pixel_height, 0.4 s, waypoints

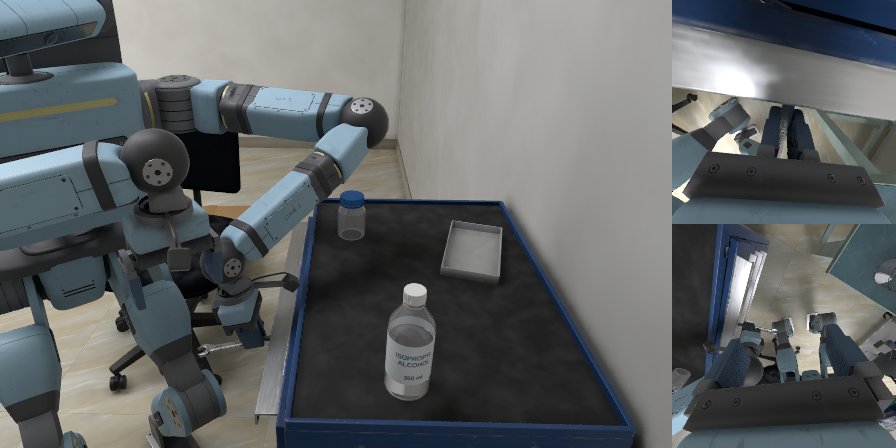R -212 399 566, 0 100 0, -82 0 -57, 94. L -151 651 744, 24 97 -1, -3 0 -100, 13. Camera 742, 0 48 88, 100 0 0

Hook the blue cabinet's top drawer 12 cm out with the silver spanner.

R175281343 L200334094500500500487
